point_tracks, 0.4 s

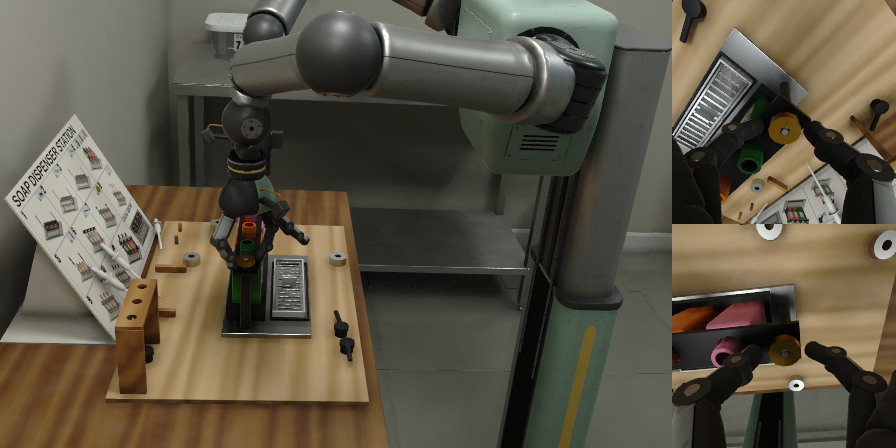R -163 -56 1498, -5 90 43, -3 -43 90, 37, tips 0 -28 145, 23 102 129, 0 27 147, -23 102 130. L -148 53 1274, -5 90 43, -77 24 -59, 36, tips 0 27 145, 23 -103 129, 0 -26 146, -23 -102 129. Base. Camera 764, 6 -90 -43
0: (251.5, 135.5, 1.446)
1: (250.1, 200.0, 1.472)
2: (252.2, 188.3, 1.523)
3: (0.000, -0.028, 0.145)
4: (0.023, 0.102, 0.129)
5: (0.000, 0.027, 0.147)
6: (-0.023, 0.102, 0.130)
10: (245.7, 188.4, 1.222)
11: (231.1, 259.6, 1.257)
12: (259.3, 250.8, 1.290)
13: (0.000, 0.027, 0.145)
14: (0.023, -0.103, 0.129)
15: (0.000, -0.026, 0.146)
16: (-0.023, -0.102, 0.129)
base: (0.000, 0.000, 0.000)

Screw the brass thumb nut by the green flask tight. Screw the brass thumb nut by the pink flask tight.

0: (251.3, 136.1, 1.447)
1: (259.7, 198.4, 1.485)
2: (242.3, 191.1, 1.512)
3: (0.000, -0.024, 0.146)
5: (0.000, 0.022, 0.147)
10: (246.1, 188.4, 1.223)
11: (240.9, 259.2, 1.261)
12: (250.4, 251.0, 1.288)
13: (0.000, 0.021, 0.144)
14: (0.023, -0.102, 0.130)
15: (0.000, -0.020, 0.146)
16: (-0.023, -0.103, 0.129)
